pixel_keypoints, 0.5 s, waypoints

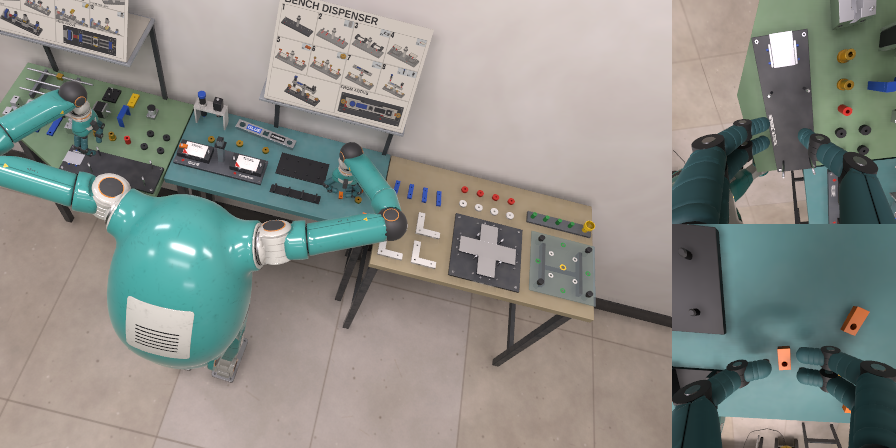R 18 -107 1951, -13 47 87, 99 13 7, 24, tips 0 -21 129, 12 20 131, -12 20 131. L -757 -248 1758, -13 47 87, 39 -79 48, 30, tips 0 24 146, 12 -23 146, -12 -23 146. Base. Camera 2462, 13 -47 -87

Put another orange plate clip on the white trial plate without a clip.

R508429509499456508508459508t500505500i500495500m500495500 L249344500263374499255387501t500500500i500500500m500500500 B500500500
